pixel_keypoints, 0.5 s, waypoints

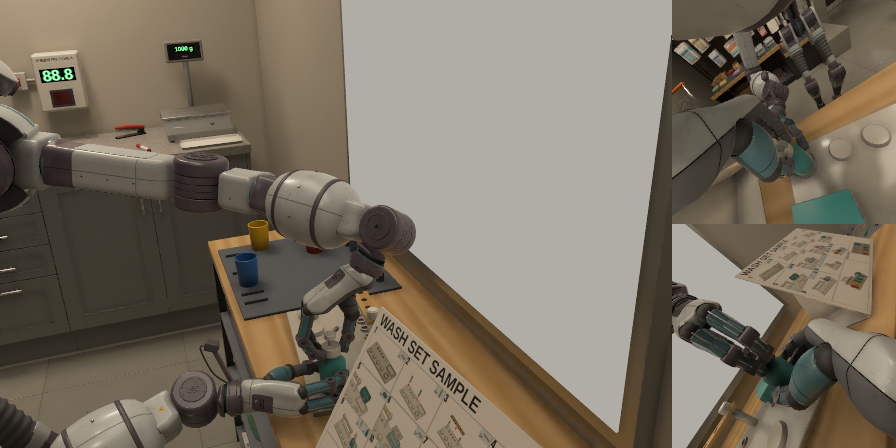R -15 287 1197, 75 -19 63, 66 24 -71, 45, tips 22 27 153, 33 92 155, 9 92 155. L -8 232 1183, 7 93 35, 95 -17 26, 26, tips 22 -36 153, 34 -81 154, 9 -83 154. Base. Camera 762, -5 -93 -36

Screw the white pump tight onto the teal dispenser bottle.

R441755500484714496501730505t501528493i499485497m500487497 L490598499507678500481688499t500501500i500499500m500498500 B500500500
